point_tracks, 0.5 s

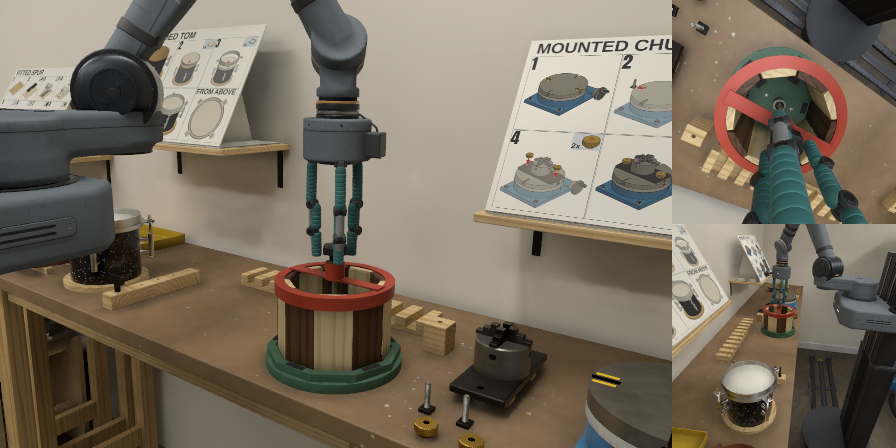R -1 39 884, -1 98 22, -79 12 -60, 47. Base. Camera 414, 1 -98 -22
0: (335.7, 170.4, 0.858)
1: (351.4, 245.2, 0.904)
2: (316.8, 251.8, 0.864)
base: (0.000, 0.000, 0.000)

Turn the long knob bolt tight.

0: (335.2, 170.3, 0.857)
1: (328.2, 242.8, 0.915)
2: (339.7, 254.2, 0.852)
